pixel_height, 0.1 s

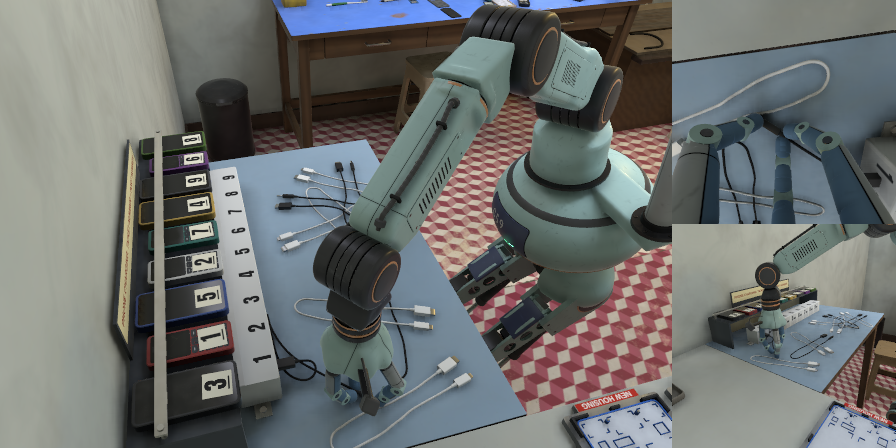R 27 654 384, 2 100 -1, -93 2 37, 19, tips 0 -35 147, 8 3 147, -8 3 146. Base. Camera 672, 0 66 75, 100 0 0

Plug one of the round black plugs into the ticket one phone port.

R355389017500500500485t500501500i488498494m512498494
